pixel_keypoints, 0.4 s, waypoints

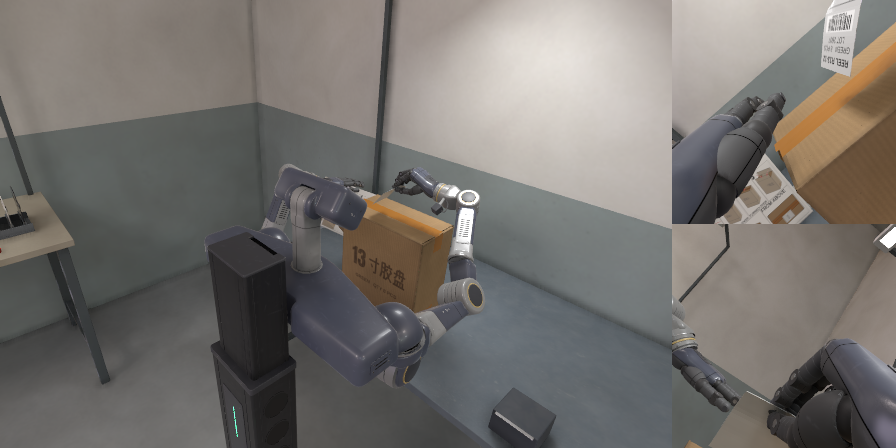R 198 -120 1349, -67 17 72, -36 -93 -11, 0, tips 16 40 124, 20 51 125, 4 51 124, -12 46 121, -27 49 109. L 22 -69 1487, 33 71 63, -77 59 -25, 29, tips 55 -104 74, 27 -143 97, 4 -153 102, -18 -145 97, -40 -123 85. Base. Camera 996, 2 -89 -46

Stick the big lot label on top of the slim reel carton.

R588453522559470518557462517t502509497i500492497m500496498r500500500l500500500 L494431500499476499511463501i500500500m500500500r500500500l500500500
